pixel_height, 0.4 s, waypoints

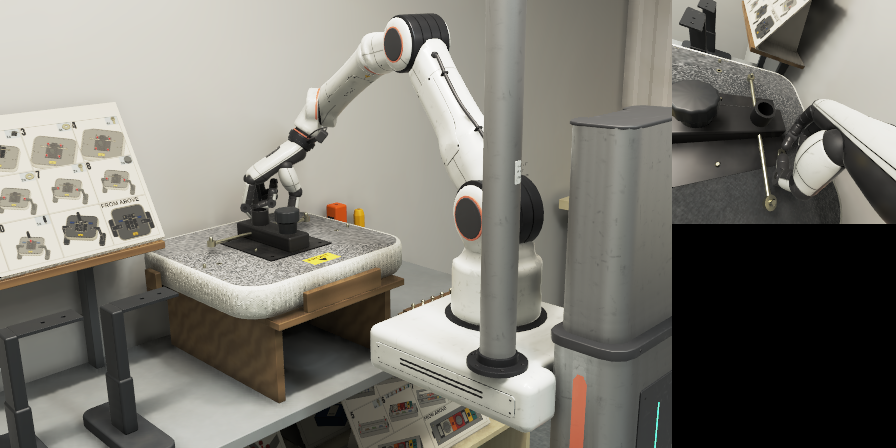R -161 486 1738, 3 100 -7, -99 2 -11, 0, tips 24 50 154, 26 82 157, 9 62 96, -14 59 86, -30 57 77. Base. Camera 748, -1 27 96, 100 3 0

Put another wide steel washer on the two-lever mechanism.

R272228251500500500500t500502499i500497499m500500500r500500500l501500499 B500500500
